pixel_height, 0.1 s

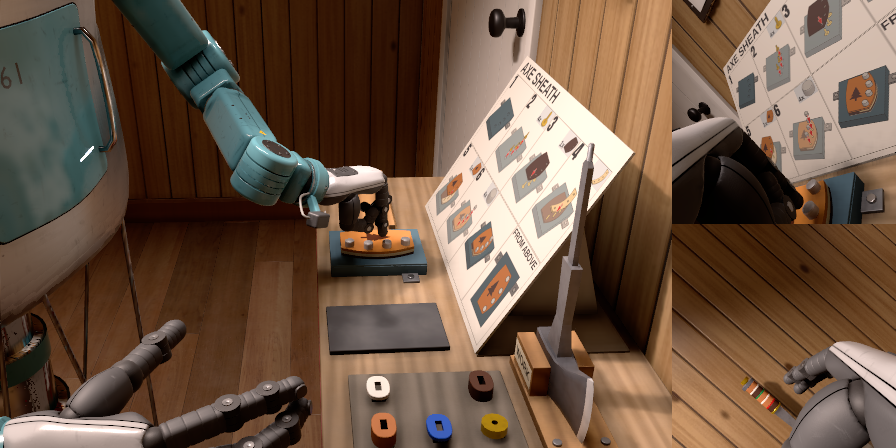R -74 299 387, 65 -9 75, 75 -5 -66, 96, tips 15 -12 123, 21 106 124, 4 106 125. L 62 487 945, 37 90 22, -71 43 -56, 0, tips 21 -44 80, 18 -45 124, 6 -44 74. Base. Camera 552, 0 45 89, 100 1 0

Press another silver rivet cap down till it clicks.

R225364253 L382233056500500500500t501499500i500498501m500500500 B500500500
